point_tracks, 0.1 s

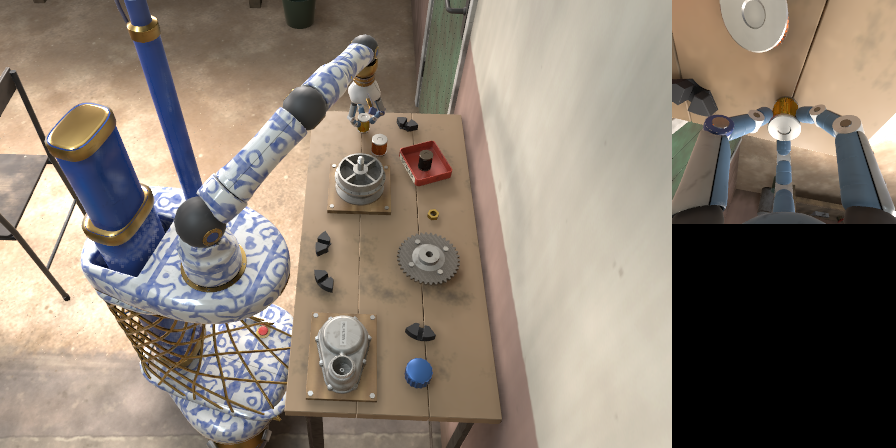R 83 -312 1685, 4 55 83, -96 -21 19, 33, tips 0 -23 146, 21 12 146, -23 12 146. Base. Camera 1202, 0 -60 -80
0: (363.2, 86.7, 1.586)
1: (371.9, 118.9, 1.680)
2: (354.5, 115.7, 1.690)
3: (0.000, -0.023, 0.146)
4: (0.021, 0.012, 0.146)
5: (-0.023, 0.012, 0.146)
base: (0.000, 0.000, 0.000)

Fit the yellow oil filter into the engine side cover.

0: (363.0, 85.0, 1.581)
1: (369.1, 116.9, 1.678)
2: (356.8, 114.6, 1.685)
3: (0.000, -0.014, 0.142)
4: (0.011, 0.006, 0.141)
5: (-0.011, 0.006, 0.141)
